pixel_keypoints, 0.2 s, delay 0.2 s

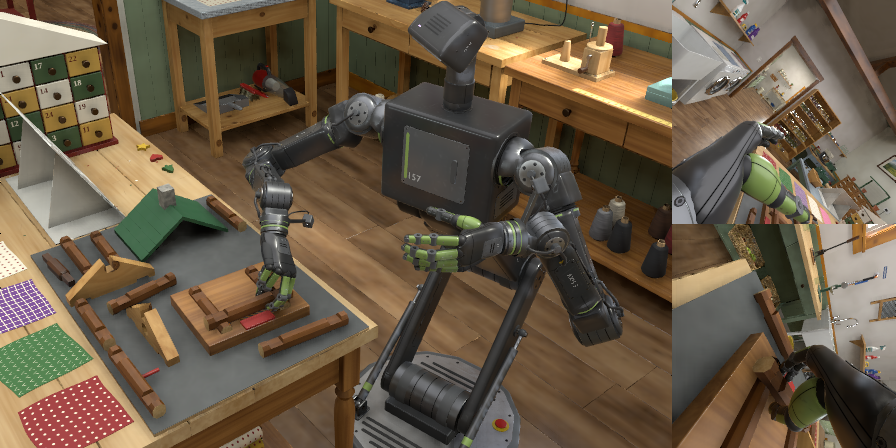R -150 160 1589, -45 87 19, 56 44 -70, 38, tips 15 21 124, 24 73 126, 7 74 125, -10 41 58, -22 40 54. L 148 4 1267, -91 -25 33, 42 -45 79, 96, tips 15 12 123, 21 -106 124, 4 -106 125, -13 -107 122, -28 -104 102. Base. Camera 1049, 0 -84 -54

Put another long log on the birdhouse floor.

R456528493423589494439612491t500499500i500501500m500499500r500500505l501499505 B500500500
